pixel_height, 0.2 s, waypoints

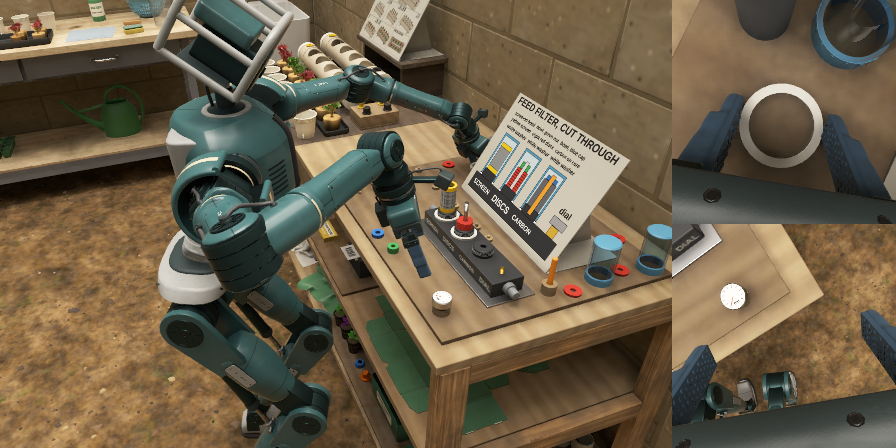R 125 595 803, 34 94 -1, -2 0 -100, 110. L 408 806 1517, 43 86 27, 52 1 -85, 61. Base. Camera 834, -2 55 83, 100 4 0

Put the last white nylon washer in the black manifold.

R419249238500500498500 L478153064500500500494 B500500500
